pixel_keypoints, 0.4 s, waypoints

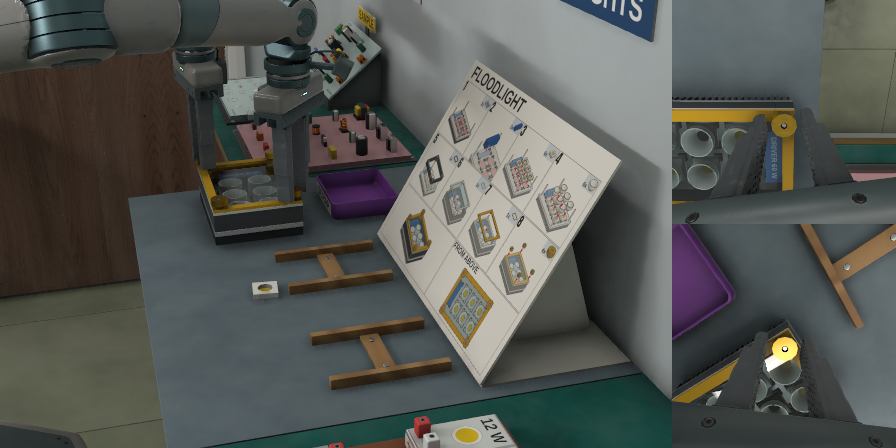R -65 -54 1493, 2 91 42, -45 39 -80, 35. L -217 -110 1619, 2 91 42, -39 -38 84, 36. Base. Camera 657, -2 -91 -42

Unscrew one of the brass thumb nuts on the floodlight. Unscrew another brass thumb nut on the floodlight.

R454333499475445485439446514 L362293500380391497356406502 B500500500
